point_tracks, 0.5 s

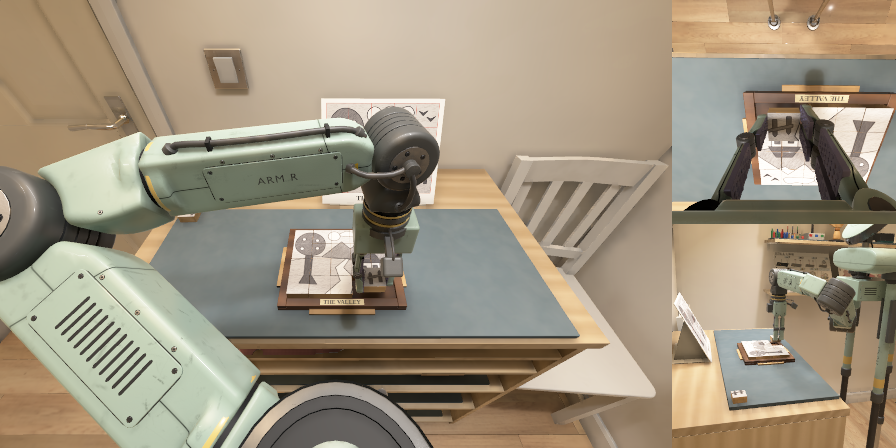R 67 91 460, 0 71 71, -100 1 0, 39. Base. Head 0 45. Camera 467, 0 -71 -70
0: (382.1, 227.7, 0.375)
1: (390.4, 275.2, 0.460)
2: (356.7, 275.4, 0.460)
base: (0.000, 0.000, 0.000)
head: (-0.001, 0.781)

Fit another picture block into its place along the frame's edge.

0: (381.2, 233.4, 0.385)
1: (387.2, 279.0, 0.470)
2: (358.6, 279.1, 0.470)
head: (-0.002, 0.783)
